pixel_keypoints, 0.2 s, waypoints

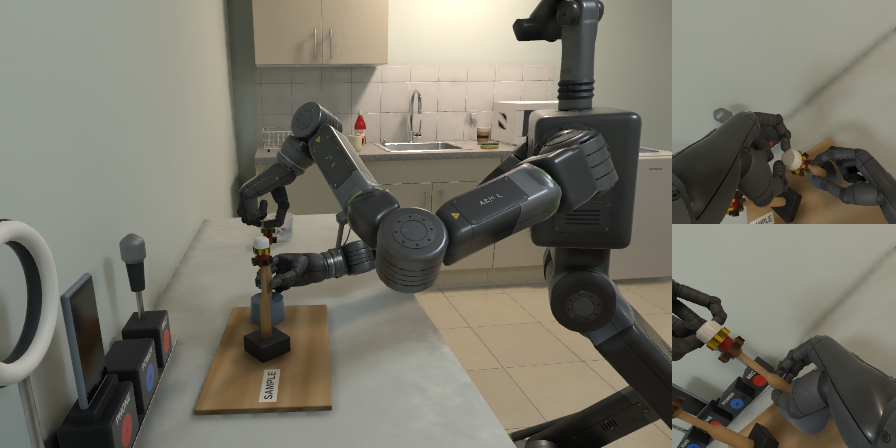R -135 113 945, -47 33 -82, -88 -12 46, 11, tips 15 31 124, 23 57 125, 5 58 125, -10 43 56, -22 42 51. L -139 13 907, 0 96 27, 100 -1 4, 0, tips 9 -37 105, 27 -57 107, 6 -45 70, -10 -41 62, -22 -41 56. Base. Camera 453, -1 -96 -27

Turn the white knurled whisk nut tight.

R463549498435585501427583496t503522493i498488495m500491496r500500500l500500500 L424415501432508501422509501t497503501i502498500m500500499r500500500l500500500
